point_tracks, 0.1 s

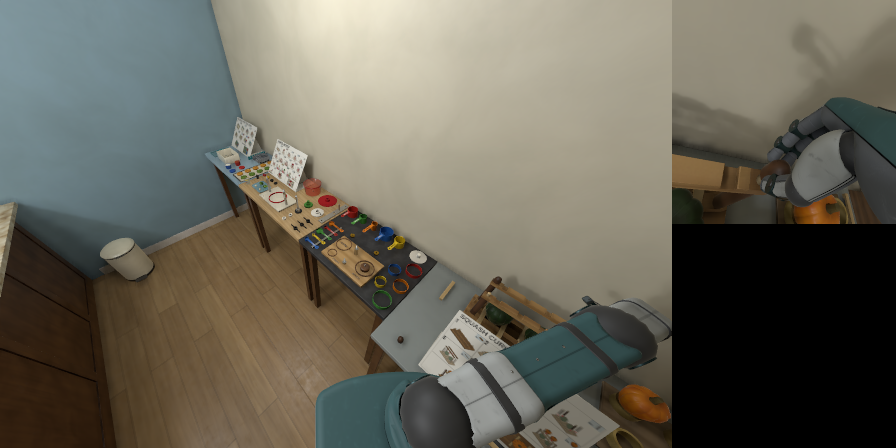R 885 363 758, -2 71 70, 96 -18 20, 16, tips 15 31 125, 24 59 125, 6 64 125. Base. Camera 1033, 0 -73 -68
0: (629.6, 315.1, 0.674)
1: (592.5, 331.6, 0.755)
2: (600.1, 328.6, 0.762)
3: (0.015, 0.031, 0.125)
4: (0.024, 0.059, 0.125)
5: (0.006, 0.064, 0.125)
base: (0.000, 0.000, 0.000)

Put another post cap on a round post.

0: (628.5, 316.0, 0.677)
1: (593.0, 331.5, 0.759)
2: (597.6, 329.7, 0.764)
3: (0.016, 0.047, 0.119)
4: (0.023, 0.054, 0.124)
5: (0.006, 0.053, 0.121)
